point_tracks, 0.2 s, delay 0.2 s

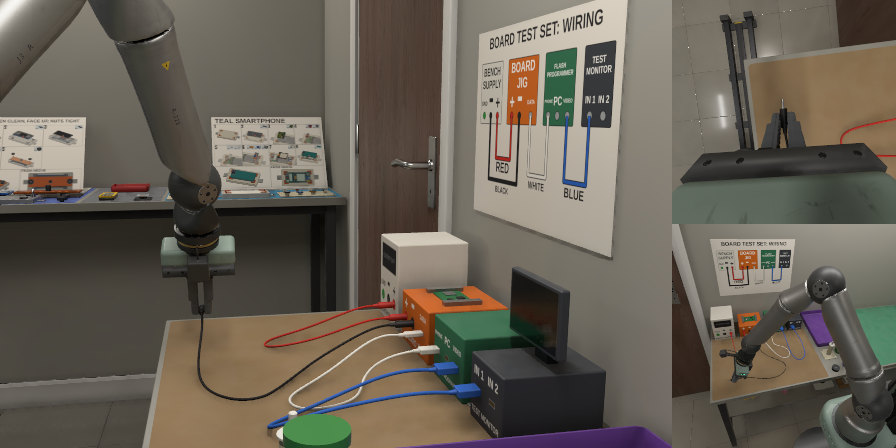R -220 133 1113, -6 86 51, 99 -3 15, 10. Camera 365, 0 -99 -16
0: (197.2, 242.5, 1.052)
1: (191.4, 304.6, 1.111)
2: (209.7, 303.8, 1.115)

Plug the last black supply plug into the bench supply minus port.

0: (237.1, 226.6, 1.078)
1: (246.2, 287.6, 1.141)
2: (256.9, 288.7, 1.134)
